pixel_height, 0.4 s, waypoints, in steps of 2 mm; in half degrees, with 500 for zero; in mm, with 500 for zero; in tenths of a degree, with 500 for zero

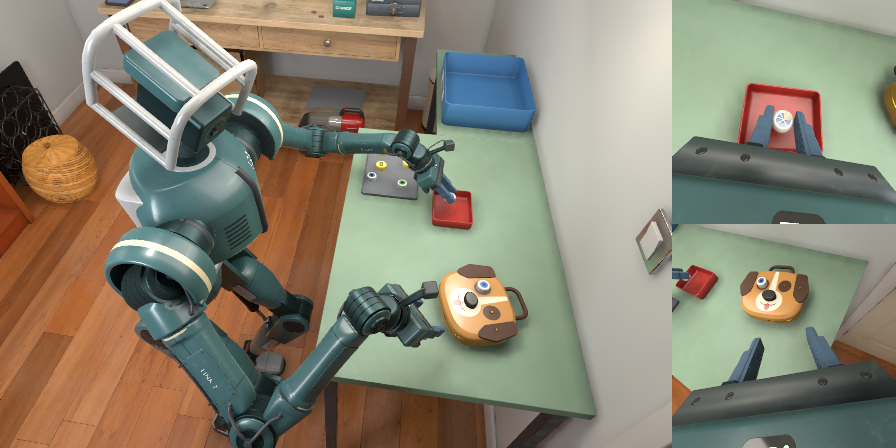R 182 787 454, 62 70 35, 48 1 -88, 60. L 327 895 907, 68 71 -19, -26 -1 -96, 28. Base. Camera 1780, 0 75 66, 100 0 0

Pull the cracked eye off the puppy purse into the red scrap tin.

L451202428500501500472 B500500500
